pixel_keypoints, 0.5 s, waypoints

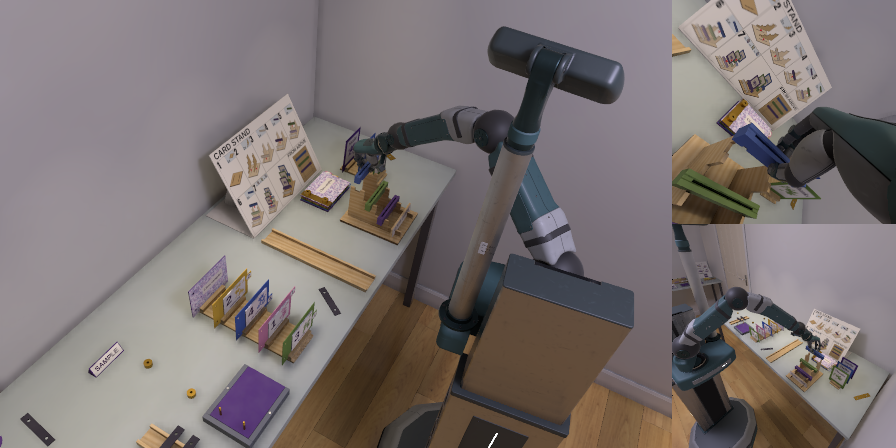R 94 -182 1775, 6 52 85, -79 -50 36, 14, tips 15 29 124, 21 56 126, 4 60 125. Base. Camera 1279, 7 -72 -69

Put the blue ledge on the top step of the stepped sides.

R528385508530422510525418507t502514496i499487495m500497499 B500500500
